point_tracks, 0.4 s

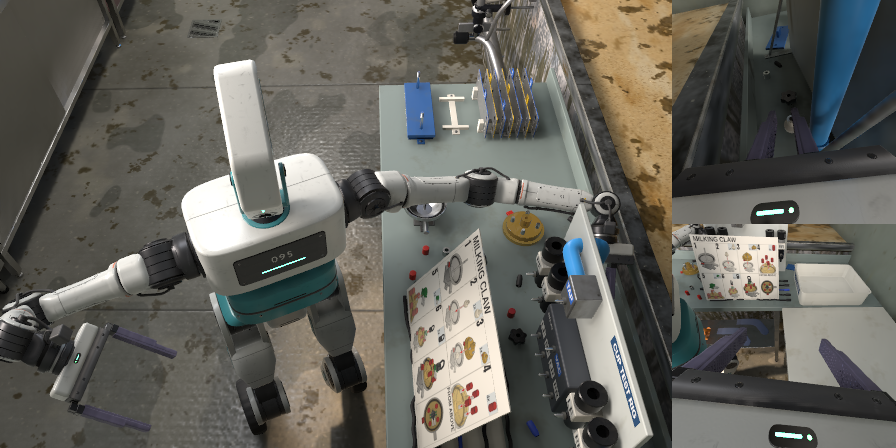R -331 304 1079, 84 42 35, -18 82 -54, 128. L 629 210 1396, -9 99 -9, -99 -8 12, 26. Base. Camera 1327, -5 -62 -79
0: (91.6, 366.1, 1.036)
1: (169.0, 350.2, 1.119)
2: (140.9, 428.4, 1.039)
10: (600.8, 260.8, 1.407)
11: (588.4, 310.0, 1.398)
12: (608.4, 311.9, 1.393)
base: (0.000, 0.000, 0.000)

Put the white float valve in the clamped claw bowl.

10: (600.3, 265.6, 1.410)
11: (585.1, 313.8, 1.403)
12: (605.2, 316.8, 1.395)
